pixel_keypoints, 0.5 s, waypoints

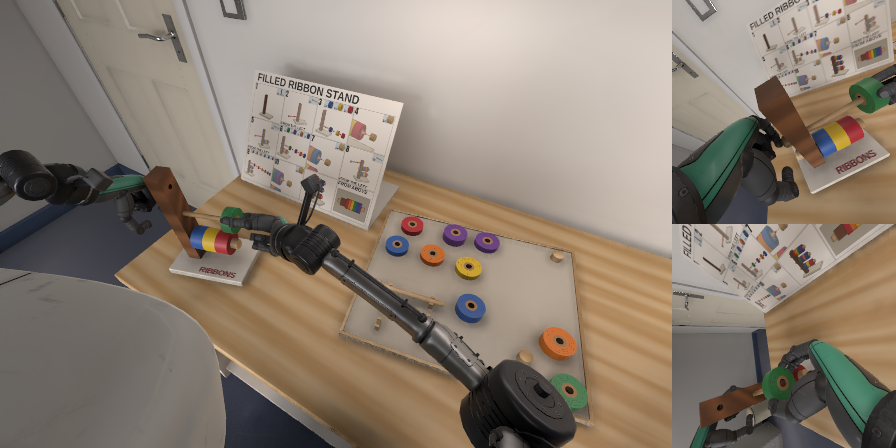R -197 -7 647, -97 -15 19, 20 -2 98, 44, tips 15 16 124, 24 76 125, 6 75 125, -10 42 56, -22 42 51. L -366 -8 669, 22 70 68, -24 71 -66, 19, tips 17 -23 106, 17 -71 108, 7 -44 74, -10 -40 66, -21 -39 59. Base. Camera 601, -4 -69 -72

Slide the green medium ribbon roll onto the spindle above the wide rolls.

R444504508381491519394490496t501518497i499491498m500491498r500500501l501499501 L283422500317501503326485497t500501500i500500499m500500500r500500499l500500500 B500500500
